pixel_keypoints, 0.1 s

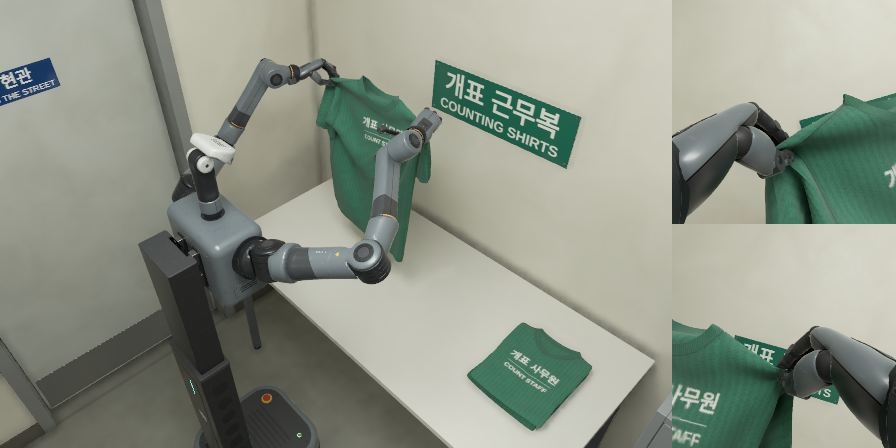R 271 -302 1712, 16 2 99, 60 -79 -8, 0, tips 16 45 121, 24 56 125, 6 56 125, -13 50 121. L -5 -501 1954, 76 45 47, -51 86 1, 0, tips 18 -40 122, 24 -57 125, 6 -55 125, -13 -49 121. Base. Camera 1668, -4 -75 -65

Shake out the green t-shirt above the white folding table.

R594328504590346504596335503t504521490i499483492m500491496r500501500 L478247503503280503506273503t503476489i498519492m500510495r500500500
